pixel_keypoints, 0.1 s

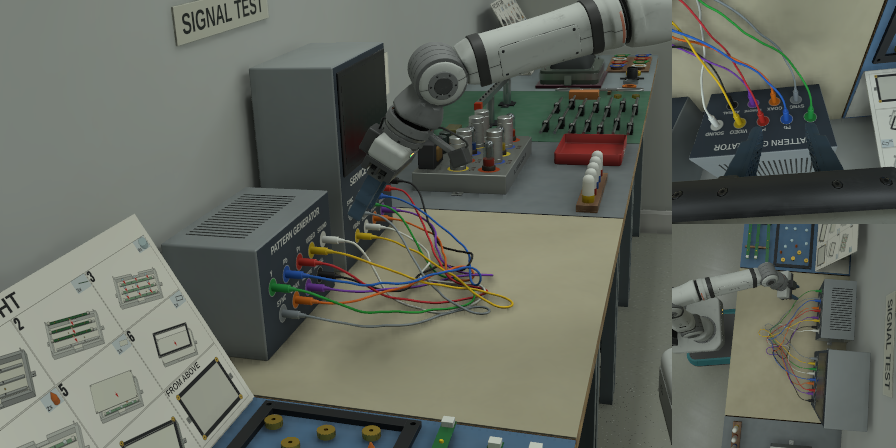R 40 -28 1310, -43 78 46, -36 33 -88, 45. Camera 631, -7 -94 -33

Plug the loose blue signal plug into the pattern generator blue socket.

done
